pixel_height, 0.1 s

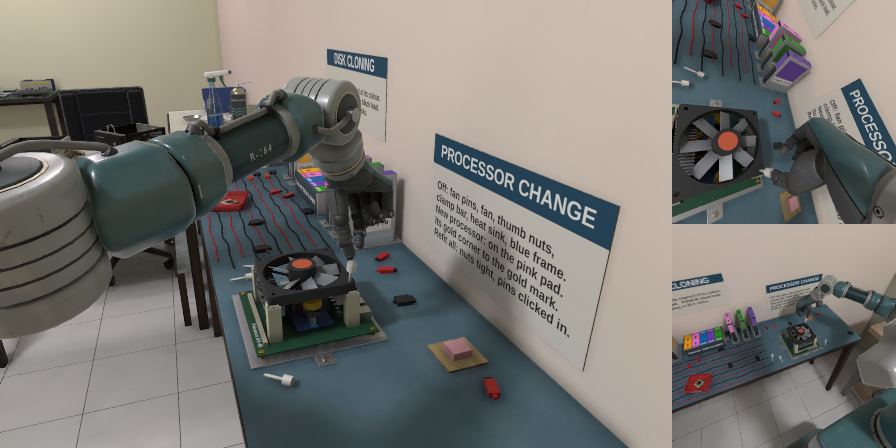R 23 292 627, 9 99 -10, 37 6 93, 13, tips 15 27 125, 16 66 125, 7 44 74, -10 40 66, -21 39 60. Base. Camera 429, 0 38 92, 100 1 0

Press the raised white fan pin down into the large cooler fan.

R355245133505500515501t500500500i500500500m500500500r500500500l500500500 B500500500
